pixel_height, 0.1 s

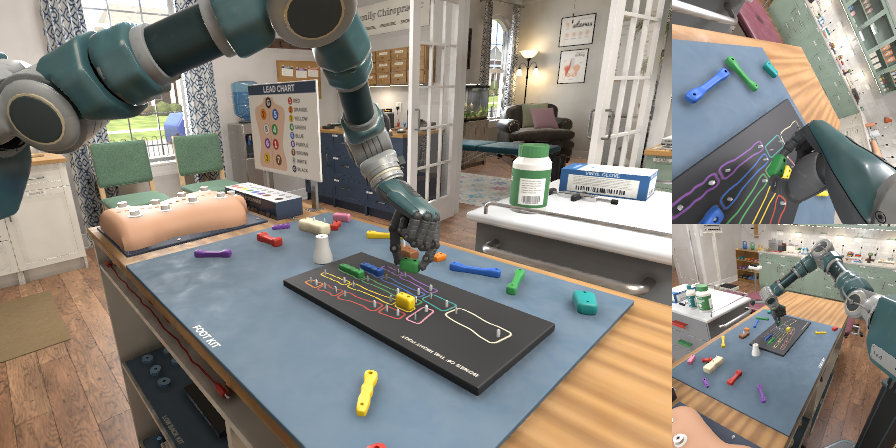R 120 277 662, -15 97 -21, 83 0 -56, 18, tips 16 24 124, 16 68 126, 7 45 63, -10 42 56, -22 42 51. Base. Camera 362, -1 30 95, 100 4 0

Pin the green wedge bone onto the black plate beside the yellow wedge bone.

R412269076499525500485t501513497i501488497m500500500r500500500l501500500 B500500500
